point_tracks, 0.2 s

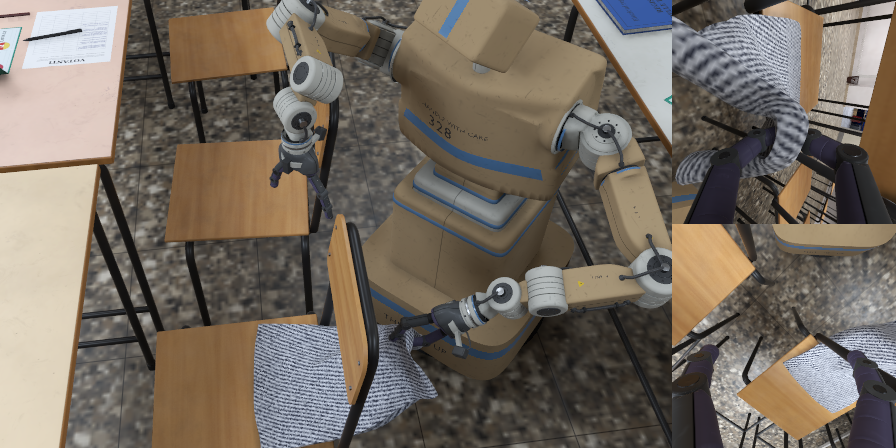R -73 -56 1506, 1 66 75, 79 45 -41, 126, tips 0 -74 146, 0 74 147. L 125 229 1427, -83 39 40, -56 -50 -66, 1, tips 0 13 145, 0 -5 143. Camera 1800, -1 -66 -75
0: (297.2, 154.5, 1.416)
1: (273.8, 181.3, 1.536)
2: (327.5, 211.9, 1.476)
3: (0.000, -0.074, 0.146)
4: (0.000, 0.074, 0.147)
10: (452.1, 318.1, 1.379)
11: (395.4, 336.2, 1.420)
12: (400.7, 340.4, 1.434)
13: (0.000, 0.013, 0.145)
14: (0.000, -0.005, 0.143)

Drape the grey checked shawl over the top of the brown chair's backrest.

10: (463.9, 301.8, 1.337)
11: (405.7, 320.5, 1.383)
12: (411.0, 324.6, 1.396)
13: (0.000, -0.010, 0.133)
14: (0.000, 0.020, 0.128)
